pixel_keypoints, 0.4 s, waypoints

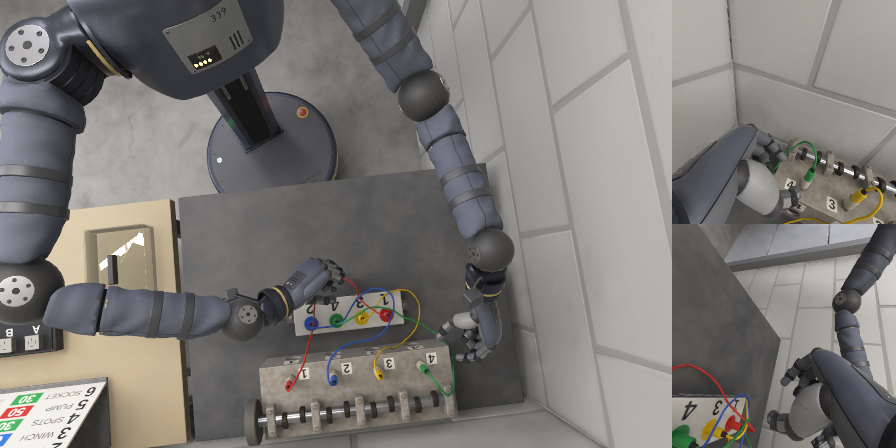R -1 128 857, 66 33 67, 36 -93 11, 22, tips 15 21 125, 15 73 126, 6 43 74, -10 41 65, -21 39 60. L 223 235 803, -52 57 64, -69 -72 7, 23, tips 15 -21 124, 15 -74 125, 6 -45 71, -10 -41 65, -22 -40 58. Base. Camera 1056, 0 -12 -99

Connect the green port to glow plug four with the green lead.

R456568500494608499502574500t500499500i500500500m500500500r500500500l500500500 L681600450622633455637656455t500500500i500500501m500501502r500500501l500500502 B501500500
